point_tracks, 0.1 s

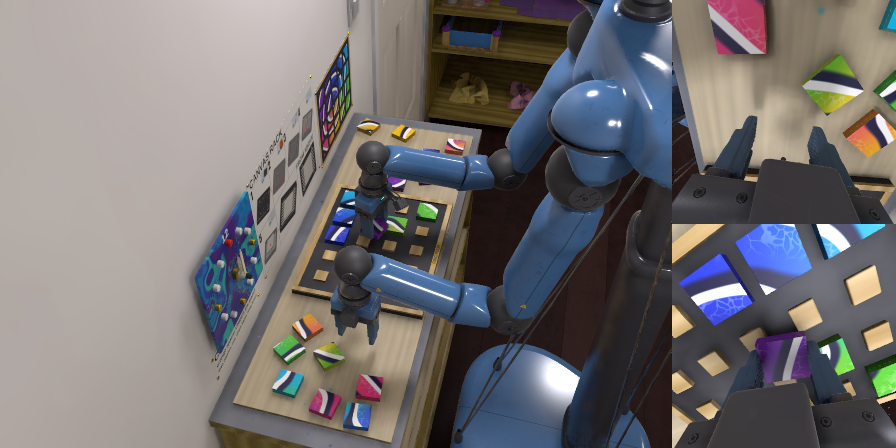R 96 5 1740, 6 70 71, 58 -61 55, 50. L 47 235 1514, 6 70 71, -92 -23 31, 60. Base. Camera 1299, -6 -70 -71
0: (372.5, 189.6, 1.654)
1: (365.8, 233.6, 1.720)
2: (381.2, 216.5, 1.759)
10: (354.2, 297.0, 1.428)
11: (339.4, 326.2, 1.526)
12: (374.0, 336.5, 1.502)
base: (0.000, 0.000, 0.000)

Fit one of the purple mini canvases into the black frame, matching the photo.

0: (361.9, 207.2, 1.613)
1: (357.0, 251.4, 1.679)
2: (368.9, 233.9, 1.718)
10: (340.2, 320.3, 1.389)
11: (326.0, 348.9, 1.487)
12: (361.0, 360.3, 1.461)
